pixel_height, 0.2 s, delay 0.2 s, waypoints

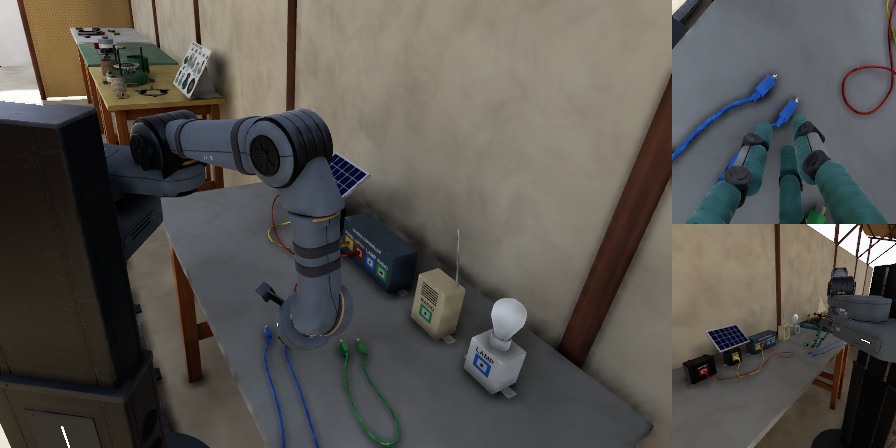R -46 646 702, -18 75 64, -20 -66 72, 24. Base. Camera 690, 3 48 88, 100 -7 0

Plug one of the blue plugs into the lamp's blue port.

R291331042499500500500 B500500500
